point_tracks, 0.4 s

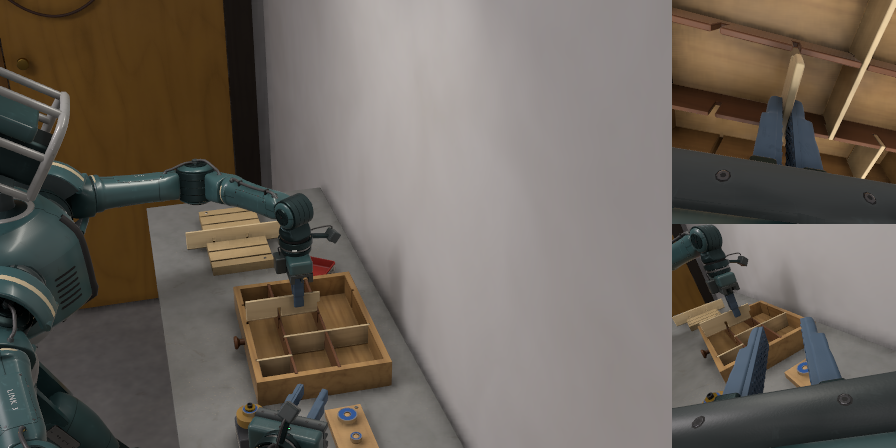R -40 273 1361, 32 -46 83, 95 15 -29, 30. L -80 158 1798, 2 88 48, 24 46 -85, 5. Base. Camera 1096, -1 -88 -48
0: (281.3, 445.6, 1.261)
1: (295.0, 391.7, 1.368)
2: (324.3, 398.1, 1.354)
10: (294.8, 249.0, 1.740)
11: (298.2, 301.6, 1.787)
12: (295.8, 295.0, 1.809)
base: (0.000, 0.000, 0.000)

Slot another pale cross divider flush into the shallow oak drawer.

0: (281.3, 445.6, 1.261)
1: (295.0, 391.7, 1.368)
2: (324.4, 398.1, 1.354)
10: (295.6, 257.0, 1.750)
11: (298.7, 308.5, 1.799)
12: (296.7, 303.2, 1.816)
